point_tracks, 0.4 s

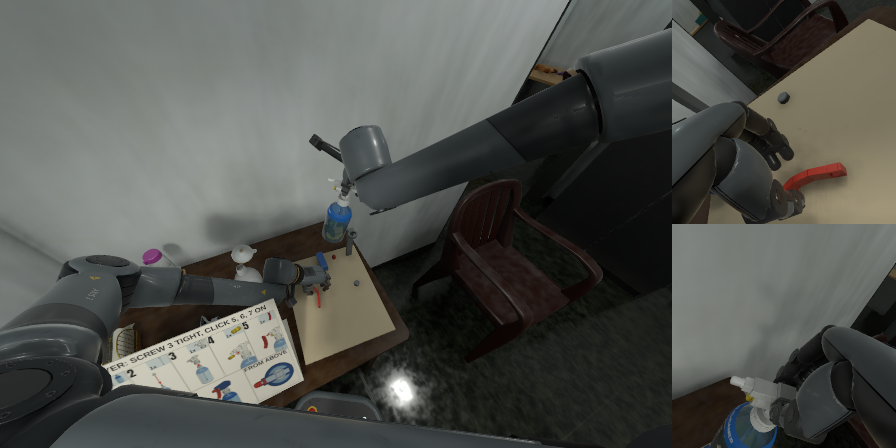R 30 -93 578, -29 50 82, 52 -64 57, 11, tips 15 34 123, 25 60 125, 6 63 125, -13 54 121. L -67 235 804, 0 66 75, -89 35 -31, 32, tips 17 -23 124, 26 -71 124, 6 -71 124, -13 -40 67. Base. Head 6 49. Camera 804, 0 -66 -75
0: (365.5, 151.8, 0.480)
1: (343.8, 190.3, 0.569)
2: (349.7, 183.7, 0.587)
3: (0.015, 0.034, 0.123)
4: (0.025, 0.060, 0.125)
5: (0.006, 0.063, 0.125)
6: (-0.013, 0.054, 0.121)
10: (314.0, 272.1, 0.714)
11: (309.6, 291.7, 0.796)
12: (322.8, 285.4, 0.812)
13: (0.017, -0.023, 0.124)
14: (0.026, -0.071, 0.124)
15: (0.006, -0.071, 0.124)
16: (-0.013, -0.040, 0.067)
base: (0.000, 0.000, 0.000)
head: (0.100, 0.849)

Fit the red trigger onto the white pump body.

0: (365.6, 151.6, 0.479)
1: (344.8, 188.9, 0.572)
2: (348.7, 184.6, 0.583)
3: (0.019, 0.063, 0.110)
4: (0.024, 0.042, 0.118)
5: (0.006, 0.052, 0.121)
6: (-0.013, 0.053, 0.120)
10: (314.5, 274.4, 0.726)
11: (310.1, 293.4, 0.809)
12: (323.1, 287.1, 0.825)
13: (0.016, -0.022, 0.124)
14: (0.025, -0.071, 0.125)
head: (0.101, 0.848)
